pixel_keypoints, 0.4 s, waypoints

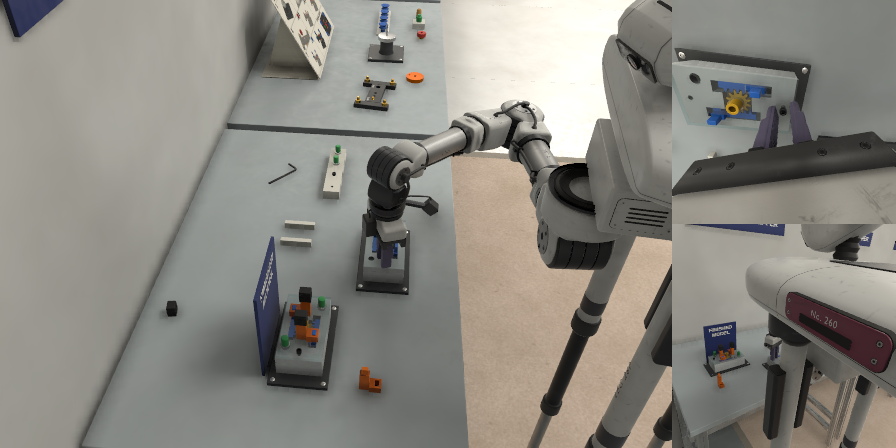R 99 69 1290, 1 76 65, 24 63 -74, 18. Base. Camera 952, 0 -76 -64

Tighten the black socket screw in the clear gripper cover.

R549481500542540499551557501 B500500500
